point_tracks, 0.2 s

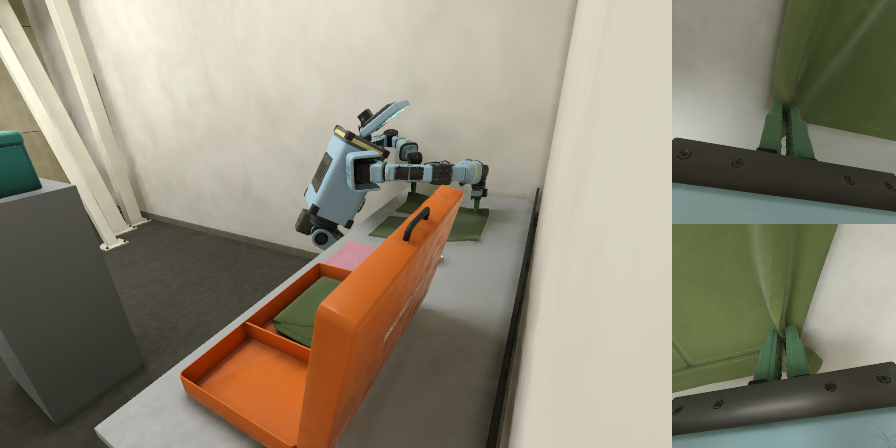R 739 -76 1727, 11 91 40, 52 -40 76, 7. L 470 -191 1989, 6 92 38, -52 35 -78, 7. Base. Camera 678, -7 -92 -39
0: (477.0, 186.8, 1.679)
1: (475.0, 209.4, 1.717)
2: (476.0, 207.5, 1.737)
10: (413.1, 172.1, 1.944)
11: (411.8, 192.2, 1.979)
12: (413.3, 190.9, 2.000)
base: (0.000, 0.000, 0.000)

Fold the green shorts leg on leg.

0: (476.5, 185.0, 1.668)
1: (475.2, 207.6, 1.709)
2: (476.2, 205.6, 1.729)
10: (412.7, 168.4, 1.928)
11: (411.3, 188.7, 1.964)
12: (412.8, 187.5, 1.984)
